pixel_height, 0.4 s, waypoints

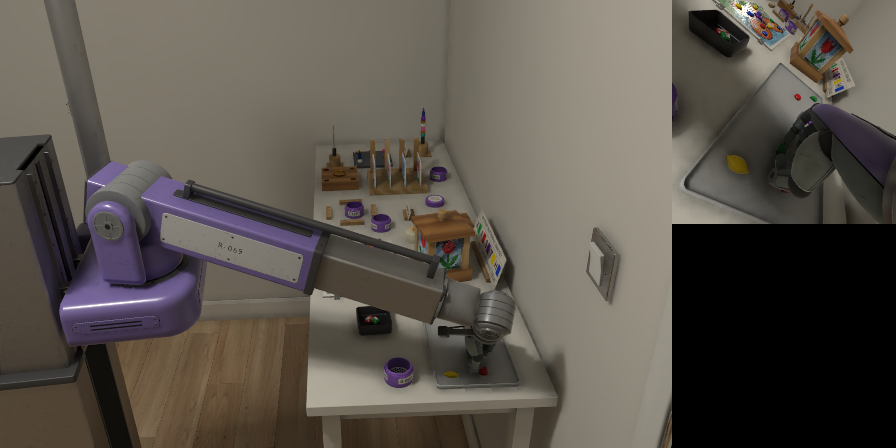R 244 883 1034, 0 100 0, 7 0 100, 6, tips 18 30 104, 18 66 105, 6 36 87, -9 31 79, -18 32 70. Camera 887, -2 47 88, 100 4 0

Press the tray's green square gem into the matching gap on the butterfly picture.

R471361002500500500494t500505500i501495499m500500500r500500499l500500500
